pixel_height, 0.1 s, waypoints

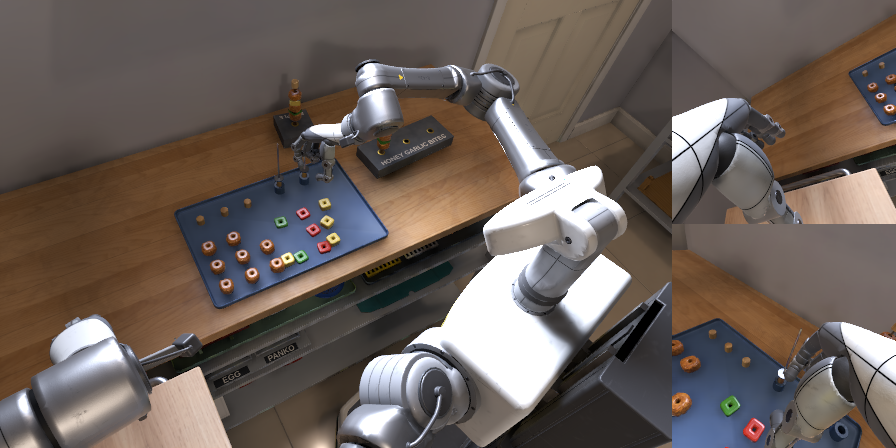R -7 825 748, -22 94 -26, -75 0 67, 22, tips 15 24 123, 17 77 124, 7 47 80, -11 44 71. L -240 643 223, 0 100 0, 69 0 -72, 104, tips 9 10 133, 25 -112 135, 6 -113 135, -11 -113 131. Camera 967, 5 80 59, 100 -6 0

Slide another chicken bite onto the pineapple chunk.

R288186121500503501499t500500500i500500500m500500500r500500500 L119370324500500500500
